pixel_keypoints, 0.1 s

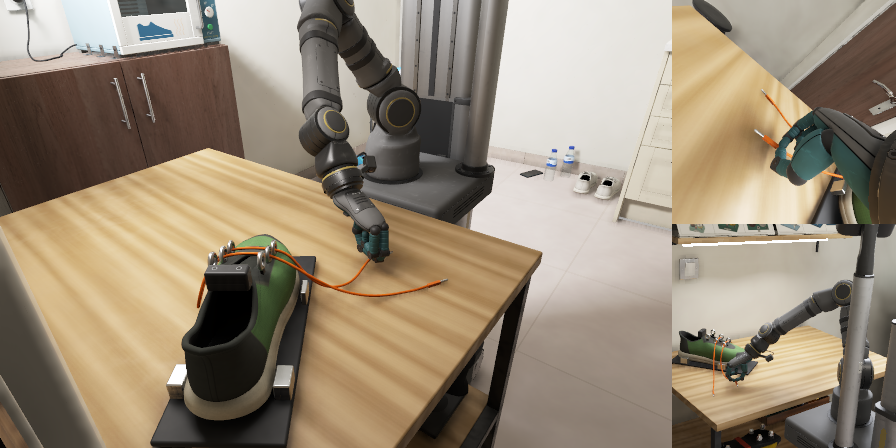R 56 58 672, 8 91 40, 47 32 -83, 0, tips 15 32 90, 16 43 92, 5 37 53. Base. Camera 1193, -4 -87 -48

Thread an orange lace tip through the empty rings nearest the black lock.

R516409454516527440522534437t501509495i502491494m500500500 B500500500
